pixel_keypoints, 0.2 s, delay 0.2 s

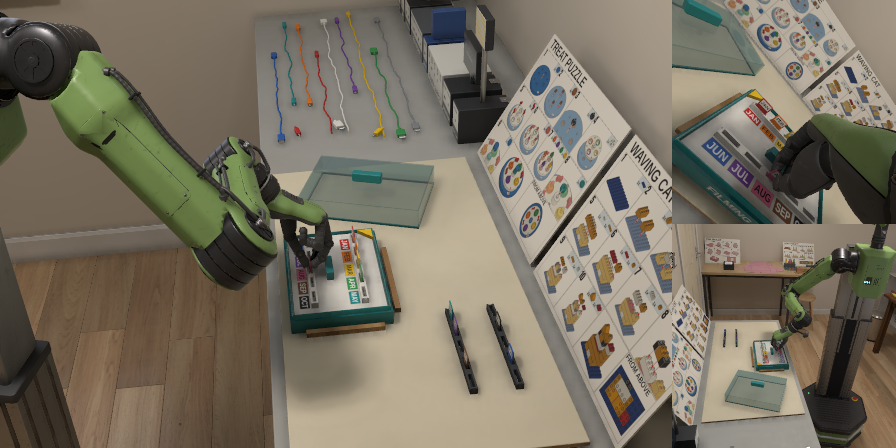R -46 61 1537, 13 93 35, 98 -17 8, 0, tips 15 39 125, 25 55 125, 6 54 125, -11 43 56. Base. Camera 1789, -5 -83 -55

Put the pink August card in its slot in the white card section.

R463453500463553500482548500t500492500i500507500m500509500r500498504 B500500500
